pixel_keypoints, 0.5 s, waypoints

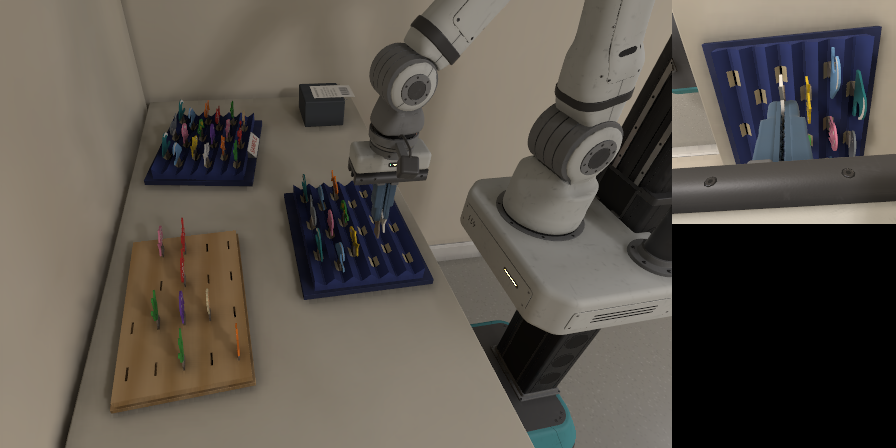R 72 -20 705, -6 75 66, -98 9 -19, 1. Base. Camera 590, 6 -75 -65

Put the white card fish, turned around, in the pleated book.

R550434563545518555536520556 B500500500
